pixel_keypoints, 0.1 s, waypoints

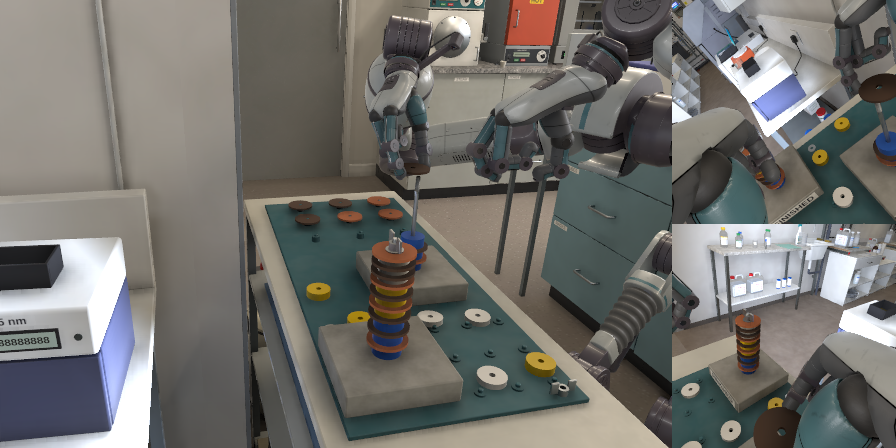R 130 -103 961, 27 96 9, -68 26 -69, 31, tips 22 22 153, 22 93 155, 9 55 82. L 259 -60 793, -3 92 39, 99 -3 13, 28, tips 25 -25 133, 25 -92 135, 8 -55 93. Camera 506, 3 -92 -39

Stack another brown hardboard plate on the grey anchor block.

R561312492585411488573417498t501507499i501494499m500500500 L692310500696436501661437500t500500500i500499499m500501499
